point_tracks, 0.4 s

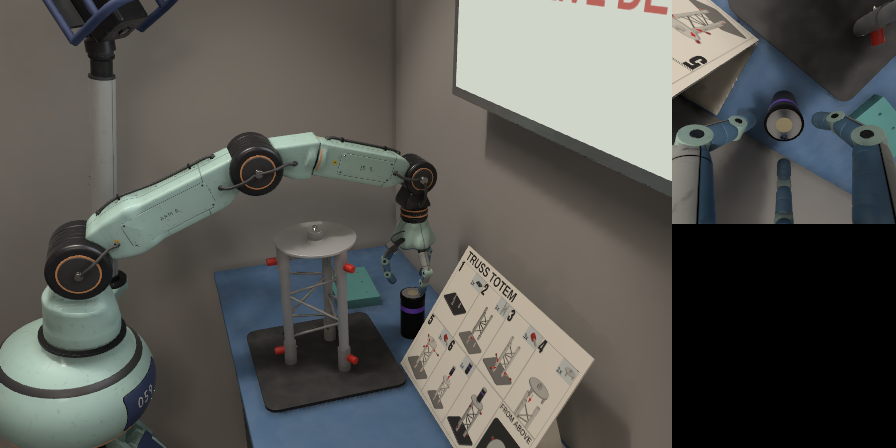R 174 124 1476, 3 92 40, -38 -36 85, 71, tips 0 -44 146, 38 22 146, -38 22 147. Base. Camera 858, -4 -92 -40
0: (412.8, 229.5, 1.429)
1: (421.5, 286.8, 1.437)
2: (402.3, 269.4, 1.515)
3: (0.000, -0.044, 0.146)
4: (0.038, 0.022, 0.146)
5: (-0.038, 0.022, 0.147)
base: (0.000, 0.000, 0.000)

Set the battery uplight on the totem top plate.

0: (412.7, 245.3, 1.446)
1: (421.3, 301.9, 1.454)
2: (402.4, 283.9, 1.532)
3: (0.000, -0.043, 0.146)
4: (0.038, 0.023, 0.146)
